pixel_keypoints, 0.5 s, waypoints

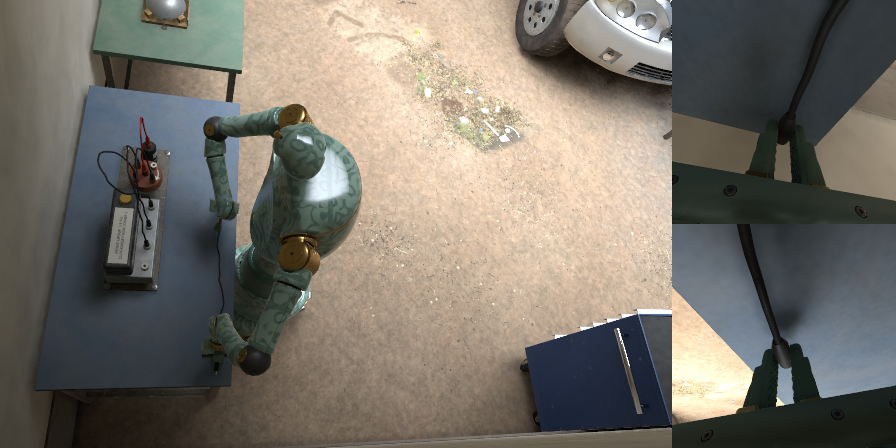R -463 -80 2048, -27 -11 96, -95 -10 -28, 14. L -430 509 1793, -22 79 57, 95 4 30, 14. Base. Camera 1924, 26 -40 -88

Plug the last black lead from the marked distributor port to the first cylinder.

R369418440365438436361435438 L360649428356663446350666446 B500500500
